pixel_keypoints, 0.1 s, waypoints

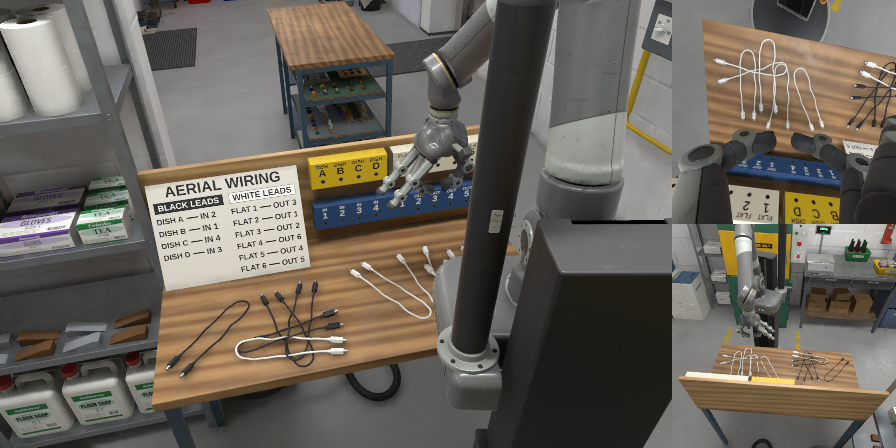R 233 -78 1157, 5 81 59, -95 22 -23, 17, tips 0 -22 158, 30 125 157, 0 19 160, -30 125 157. Base. Camera 944, -4 -80 -59

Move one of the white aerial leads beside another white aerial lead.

R572423552575483551564488550t500500500i500500501m500500500r500500501 B500500500
